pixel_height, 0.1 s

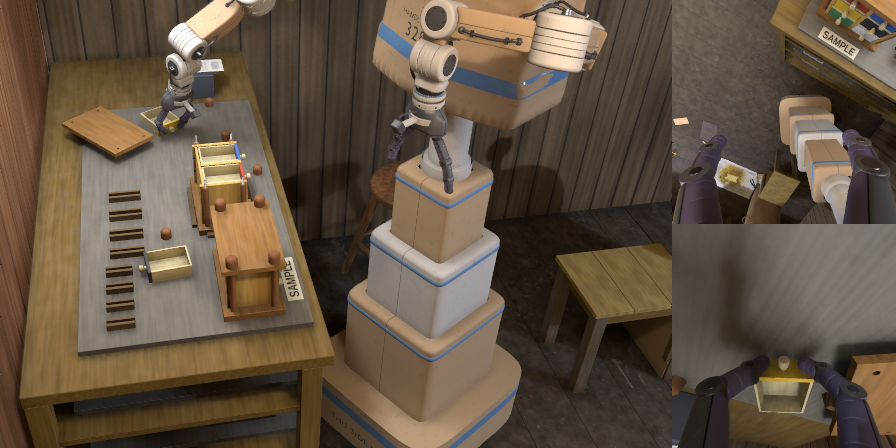R -389 1165 1918, -23 94 26, -75 0 -66, 30, tips 0 -24 146, 0 23 146. L 203 883 1329, 0 100 0, -69 0 73, 126, tips 0 75 146, 0 -74 147. Base. Camera 1205, 3 61 79, 100 -4 0

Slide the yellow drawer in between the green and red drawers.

R172128034500500500501t500500500i500500501 L419169322 B500500500
